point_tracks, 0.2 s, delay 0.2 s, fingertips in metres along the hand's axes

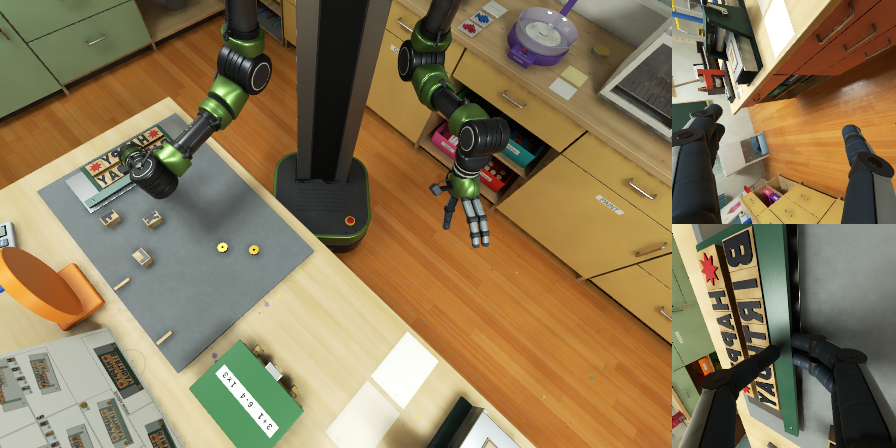R -548 -154 921, -43 2 90, 57 78 25, 11, tips 0 -13 143, 12 15 146, -12 15 146. L 307 19 790, 8 96 26, -19 -24 95, 126, tips 0 75 145, 12 -74 147, -12 -74 147. Base. Camera 869, 10 -41 -91
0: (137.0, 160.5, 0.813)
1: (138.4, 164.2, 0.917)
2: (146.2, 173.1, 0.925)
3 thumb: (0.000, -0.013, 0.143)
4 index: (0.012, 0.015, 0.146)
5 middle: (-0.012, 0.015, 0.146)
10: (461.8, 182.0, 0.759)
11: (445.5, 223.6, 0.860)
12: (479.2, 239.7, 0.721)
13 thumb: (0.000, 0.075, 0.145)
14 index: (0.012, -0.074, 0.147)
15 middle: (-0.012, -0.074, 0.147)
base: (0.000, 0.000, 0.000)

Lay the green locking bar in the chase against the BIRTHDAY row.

0: (138.0, 159.8, 0.816)
1: (140.0, 165.7, 0.921)
2: (145.1, 171.5, 0.926)
3 thumb: (0.000, 0.006, 0.133)
4 index: (0.012, 0.003, 0.141)
5 middle: (-0.012, 0.002, 0.141)
10: (461.7, 181.9, 0.759)
11: (445.5, 223.5, 0.860)
12: (479.1, 239.6, 0.721)
